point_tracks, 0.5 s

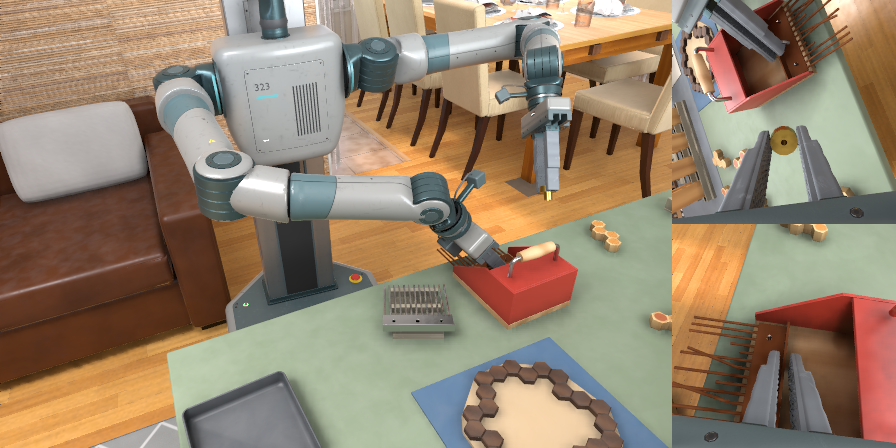R 318 79 973, 64 47 61, 39 48 -79, 11. L 429 -76 998, -1 99 -12, -3 12 99, 29. Camera 653, -7 -84 -55
0: (466.9, 235.5, 0.900)
1: (490.9, 258.8, 0.986)
2: (501.2, 267.4, 0.961)
10: (544.1, 128.2, 1.012)
11: (541.2, 188.0, 1.022)
12: (552.4, 183.3, 0.973)

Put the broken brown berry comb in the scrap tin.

0: (466.6, 235.8, 0.901)
1: (492.4, 260.6, 0.982)
2: (499.1, 266.2, 0.966)
10: (544.1, 128.1, 1.012)
11: (541.8, 187.6, 1.019)
12: (551.6, 183.4, 0.976)
